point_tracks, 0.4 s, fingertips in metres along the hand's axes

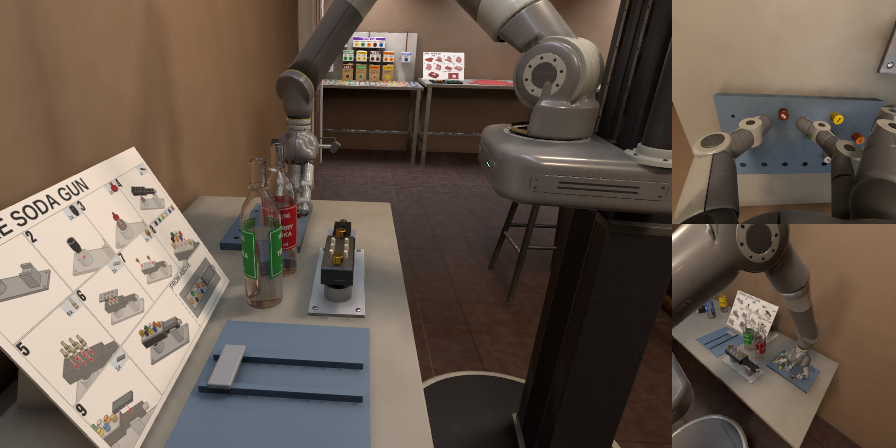R -95 -61 1142, -3 94 33, -5 33 -94, 33, tips 0 -29 176, 30 122 159, 0 27 178, -30 125 157. Base. Camera 451, 2 -92 -39
0: (297.3, 151.7, 1.102)
1: (298.7, 195.9, 1.166)
2: (296.0, 201.7, 1.117)
3 thumb: (0.000, -0.029, 0.176)
4 index: (0.030, 0.122, 0.159)
5 middle: (0.000, 0.027, 0.178)
6 ring: (-0.030, 0.125, 0.157)
base: (0.000, 0.000, 0.000)

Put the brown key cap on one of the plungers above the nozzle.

0: (297.4, 154.8, 1.104)
1: (298.6, 199.3, 1.164)
2: (296.4, 204.1, 1.124)
3 thumb: (0.000, -0.024, 0.176)
4 index: (0.030, 0.124, 0.157)
5 middle: (0.000, 0.021, 0.178)
